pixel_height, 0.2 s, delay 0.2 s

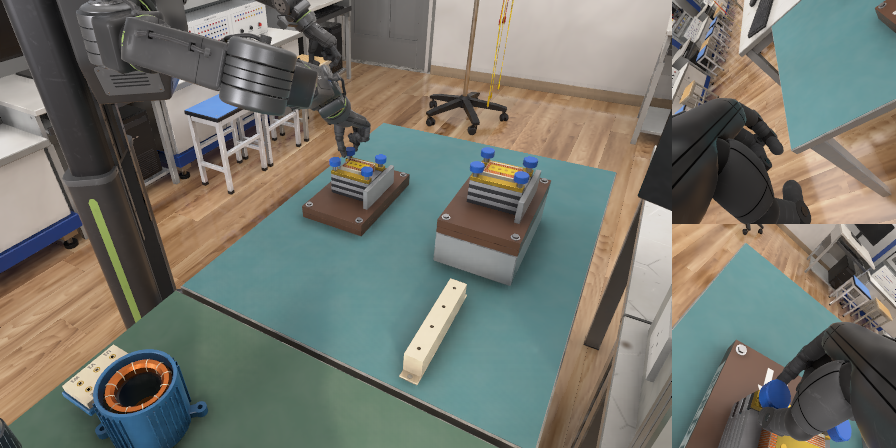R 15 509 999, 0 100 0, 70 0 72, 13, tips 13 21 105, 12 57 106, 6 37 62, -8 34 55, -18 33 50. L -46 436 1366, 0 100 0, -96 0 28, 16, tips 14 -20 90, 14 -59 92, 5 -36 62, -8 -34 55, -18 -33 50. Base. Camera 617, -2 58 81, 100 3 0

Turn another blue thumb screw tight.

R349149107499501501487t504536484i507464482m500500495r500500496l502500497 L324066181500500500499t500500500i500501500m500500500r500500500l500500499 B500500500
